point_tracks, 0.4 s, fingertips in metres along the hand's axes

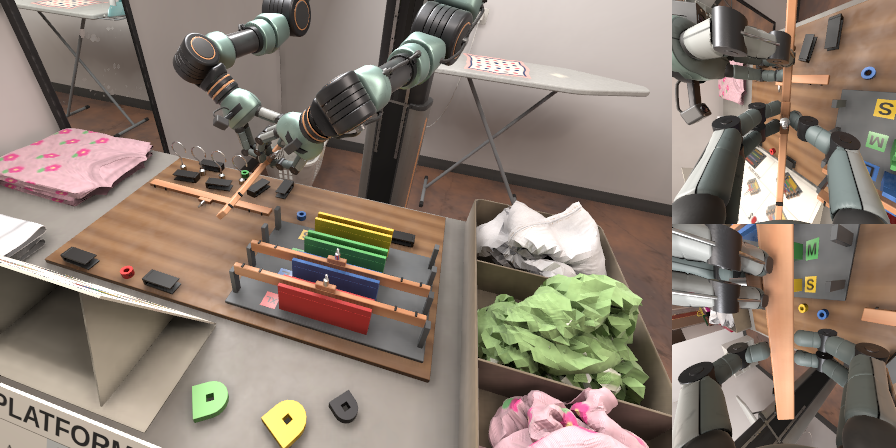R -125 -157 763, 63 70 33, -72 37 58, 22, tips 0 -22 129, 12 18 131, -12 17 130. L -130 -131 701, -62 20 76, 65 67 35, 4, tips 0 12 145, 12 -9 146, -12 -9 146. Base. Camera 1397, 6 -76 -64
0: (237.4, 105.8, 0.723)
1: (283.5, 145.8, 0.750)
2: (271.4, 155.4, 0.775)
3 thumb: (0.000, -0.022, 0.129)
4 index: (0.012, 0.018, 0.131)
5 middle: (-0.012, 0.017, 0.130)
10: (302.8, 133.2, 0.610)
11: (273.9, 161.5, 0.705)
12: (265.3, 152.6, 0.697)
13 thumb: (0.000, 0.012, 0.145)
14 index: (0.012, -0.009, 0.146)
15 middle: (-0.012, -0.009, 0.146)
base: (0.000, 0.000, 0.000)

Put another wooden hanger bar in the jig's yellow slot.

0: (237.6, 105.7, 0.723)
1: (285.5, 144.3, 0.747)
2: (269.7, 156.8, 0.779)
3 thumb: (0.000, -0.028, 0.129)
4 index: (0.012, 0.025, 0.131)
5 middle: (-0.012, 0.025, 0.130)
10: (302.7, 133.0, 0.610)
11: (273.1, 160.6, 0.704)
12: (266.0, 153.2, 0.697)
13 thumb: (0.000, -0.010, 0.132)
14 index: (0.012, 0.008, 0.137)
15 middle: (-0.012, 0.007, 0.138)
